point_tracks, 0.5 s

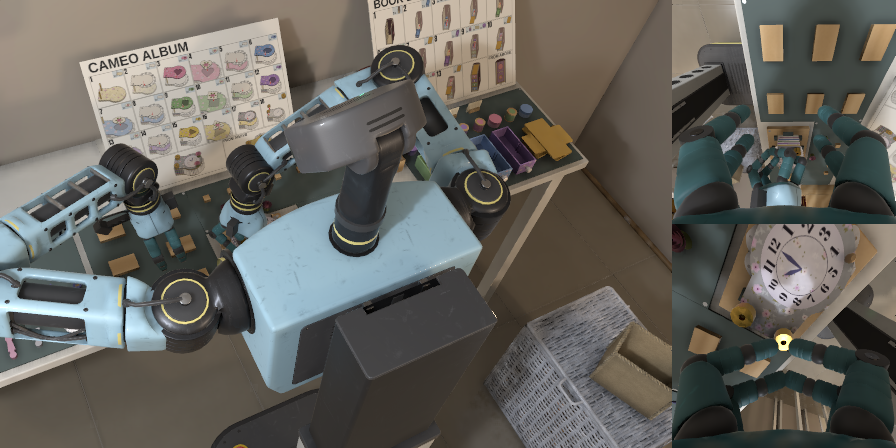R -189 53 1363, -18 67 72, 88 44 -18, 8, tips 19 -12 109, 19 12 109, -19 7 109, -19 -4 108. L -313 33 1257, 4 52 85, -45 -75 48, 70, tips 19 43 131, 19 -43 131, -19 -43 131, -19 43 131. Base. Camera 1204, 12 -59 -80
0: (244.3, 208.0, 1.277)
1: (233.1, 246.5, 1.366)
2: (245.1, 252.8, 1.361)
3: (0.019, -0.012, 0.109)
4: (0.019, 0.012, 0.109)
5: (-0.019, 0.007, 0.109)
6: (-0.019, -0.004, 0.108)
10: (145.0, 205.1, 1.155)
11: (155.0, 222.4, 1.279)
12: (171.2, 260.2, 1.235)
13: (0.019, 0.043, 0.131)
14: (0.019, -0.043, 0.131)
15: (-0.019, -0.043, 0.131)
16: (-0.019, 0.043, 0.131)
base: (0.000, 0.000, 0.000)

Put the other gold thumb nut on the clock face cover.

0: (243.9, 207.3, 1.281)
1: (236.2, 237.0, 1.383)
2: (233.1, 244.9, 1.371)
3: (0.019, -0.006, 0.105)
4: (0.019, 0.004, 0.104)
5: (-0.019, 0.000, 0.104)
6: (-0.019, 0.002, 0.104)
10: (145.1, 204.8, 1.155)
11: (155.1, 222.2, 1.279)
12: (171.2, 259.9, 1.236)
14: (0.019, -0.043, 0.132)
